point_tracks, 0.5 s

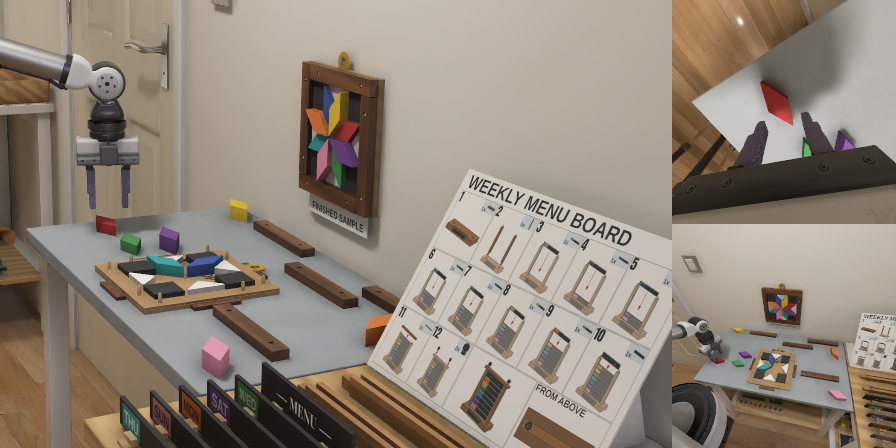R -421 -42 2067, -3 96 26, 97 -3 24, 47. Base. Camera 598, 4 -96 -27
0: (106.4, 136.6, 2.035)
1: (89.2, 200.9, 2.059)
2: (126.3, 199.8, 2.075)
base: (0.000, 0.000, 0.000)

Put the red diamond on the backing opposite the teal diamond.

0: (103.0, 142.8, 2.053)
1: (86.0, 206.2, 2.078)
2: (122.8, 205.2, 2.094)
